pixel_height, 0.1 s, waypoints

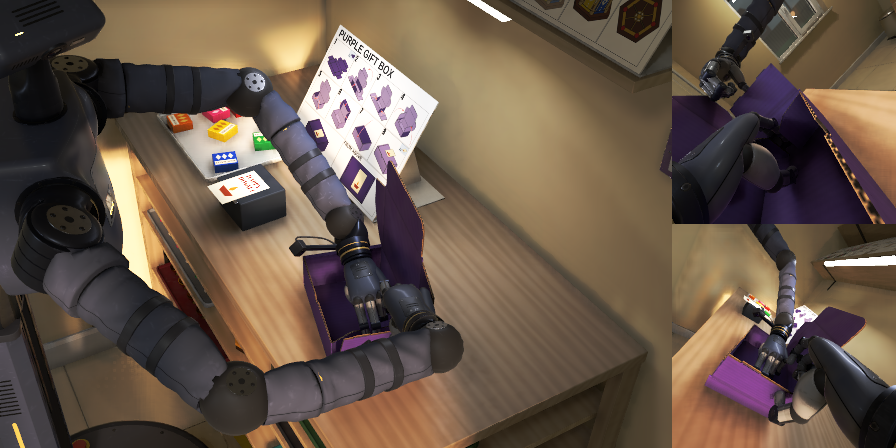R 93 1040 1048, -11 88 45, -21 -47 86, 28, tips 17 17 106, 16 77 107, 7 44 74, -10 40 66, -21 39 60. L 62 1149 1129, 20 89 -41, -18 45 88, 40, tips 14 -21 123, 23 -76 125, 6 -77 125, -10 -41 64, -22 -40 57. Base. Camera 1178, 0 62 79, 100 0 0

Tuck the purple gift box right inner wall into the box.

R381301144496500500499t500501500i500499500m500500500r500500501l500501501 L367335023501501499504t501504501i500500500m500500500r500500500l501501501
